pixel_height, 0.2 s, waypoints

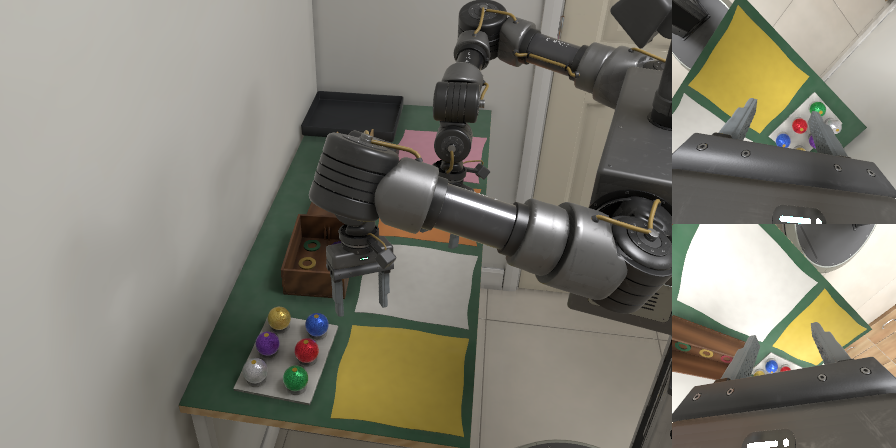R 183 925 1161, -11 98 -18, 63 -7 -77, 73. L 15 900 932, 1 98 -20, -95 -5 -29, 73. Base. Camera 1120, -2 61 79, 100 4 0

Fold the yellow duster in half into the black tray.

R431241199497481504496 L369310217496514499496
